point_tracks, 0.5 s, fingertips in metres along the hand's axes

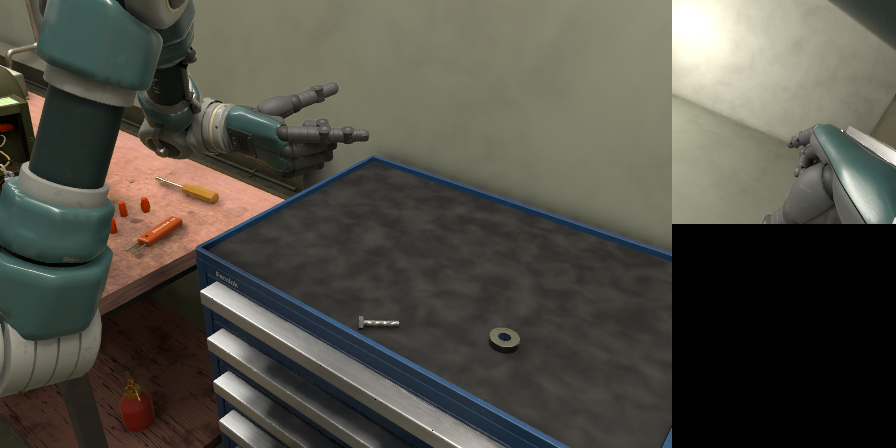R 8 -130 716, 95 -28 13, 28 60 -75, 71, tips 15 -12 123, 15 105 124, 6 43 76, -10 40 69, -22 39 62. Camera 529, -1 -86 -51
0: (241.8, 138.3, 0.700)
1: (331.3, 93.4, 0.750)
2: (354.2, 130.4, 0.681)
3 thumb: (0.015, -0.012, 0.123)
4 index: (0.015, 0.105, 0.124)
5 middle: (0.006, 0.043, 0.076)
6 ring: (-0.010, 0.040, 0.069)
7 little: (-0.022, 0.039, 0.062)

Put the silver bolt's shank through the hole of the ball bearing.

0: (239.8, 147.0, 0.700)
1: (335.7, 118.0, 0.743)
2: (348.7, 142.4, 0.698)
3 thumb: (0.015, 0.010, 0.124)
4 index: (0.016, 0.081, 0.125)
5 middle: (0.006, 0.044, 0.074)
6 ring: (-0.010, 0.040, 0.066)
7 little: (-0.021, 0.039, 0.060)
